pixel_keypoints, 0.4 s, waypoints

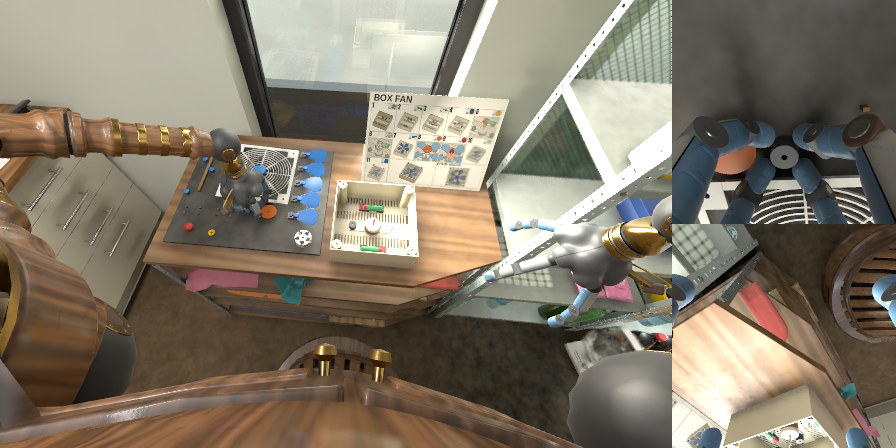R 449 106 635, -14 40 91, -98 8 -18, 195, tips 0 -110 179, 109 0 179, 0 109 179, -109 0 179. L -277 -56 941, 0 49 87, -83 49 -27, 30, tips 0 25 179, 25 0 179, 0 -25 179, -25 0 179. Base. Head 6 60. Camera 818, 0 -50 -87

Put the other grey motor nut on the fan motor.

R746545500735562499655575500t500500500i500500500m500500500r500500500 L407441500413476503421471496t500493500i493500500m500508500r508500500 B500500500 E499500
